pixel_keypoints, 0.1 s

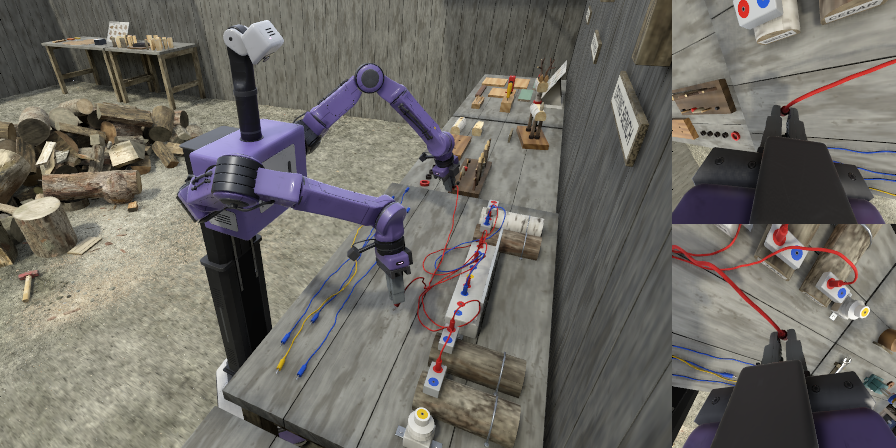R 148 175 1000, 16 93 32, 27 27 -92, 11. L 438 -144 1576, 35 65 67, -69 67 -29, 12. Base. Camera 883, -2 -85 -53

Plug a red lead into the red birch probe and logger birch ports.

R564529518574589515577595526 L612404505619442499621438499 B500500500
